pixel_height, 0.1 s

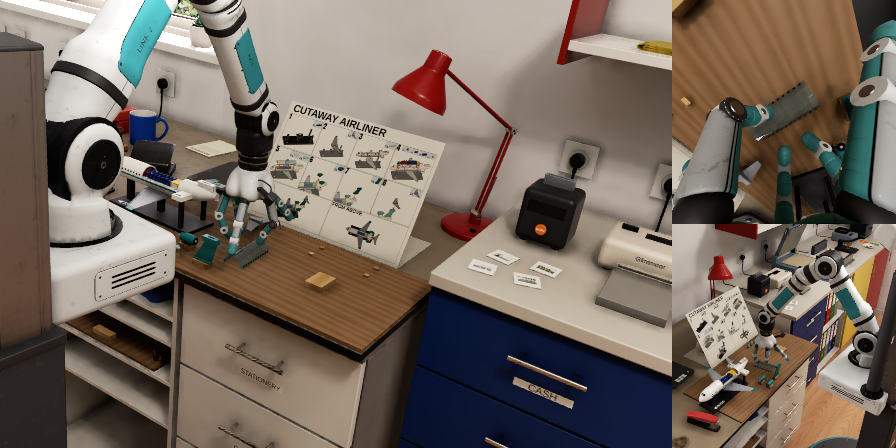R -110 597 1315, 0 100 0, -90 0 43, 47, tips 0 -32 146, 113 -37 129, 18 25 146, -18 25 147, -112 -36 129. Base. Camera 661, 5 39 92, 99 -13 0

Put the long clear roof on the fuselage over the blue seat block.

R246234061500501500518t500491500i499500501m506507500r494508500l500500500 B500500500
